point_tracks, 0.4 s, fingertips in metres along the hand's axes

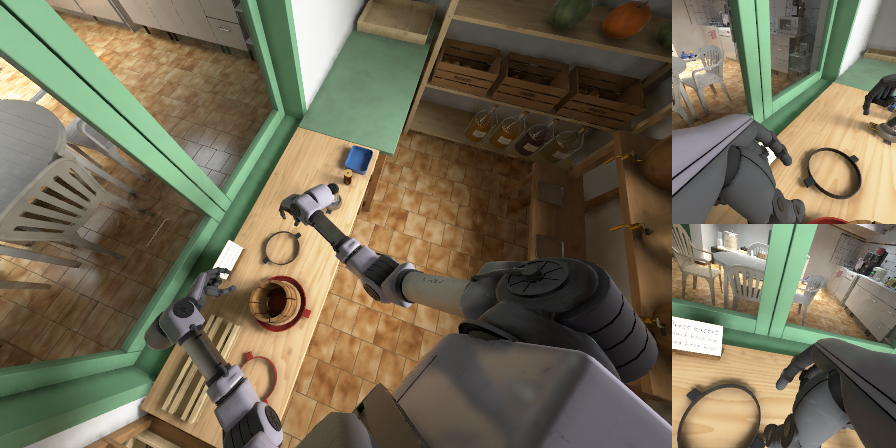R -178 -18 888, -17 60 78, -77 -58 27, 25, tips 14 19 124, 23 74 126, 5 43 74, -11 40 66, -27 38 59. L -359 190 762, 53 9 84, 53 74 -41, 25, tips 15 -19 125, 23 -74 126, 5 -43 74, -11 -40 67, -27 -38 59. Base. Head -41 68. Camera 1011, 0 -37 -93
0: (290.0, 197.4, 0.794)
1: (293.8, 221.7, 0.882)
2: (285.6, 215.2, 0.894)
3 thumb: (0.014, 0.019, 0.124)
4 index: (0.023, 0.074, 0.126)
5 middle: (0.005, 0.043, 0.074)
6 ring: (-0.011, 0.040, 0.066)
7 little: (-0.027, 0.038, 0.059)
10: (189.8, 284.6, 0.660)
11: (230.3, 285.4, 0.753)
12: (225.8, 274.1, 0.771)
13 thumb: (0.015, -0.019, 0.125)
14 index: (0.023, -0.074, 0.126)
15 middle: (0.005, -0.043, 0.074)
16 ring: (-0.011, -0.040, 0.067)
17 little: (-0.027, -0.038, 0.059)
base: (0.000, 0.000, 0.000)
head: (-0.724, 1.187)

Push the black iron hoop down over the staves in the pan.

0: (291.6, 201.5, 0.824)
1: (295.1, 224.7, 0.911)
2: (287.1, 218.3, 0.924)
5 middle: (0.005, 0.044, 0.074)
10: (195.9, 285.8, 0.690)
11: (234.1, 286.4, 0.782)
12: (229.7, 275.6, 0.800)
14 index: (0.023, -0.073, 0.126)
base: (0.000, 0.000, -0.001)
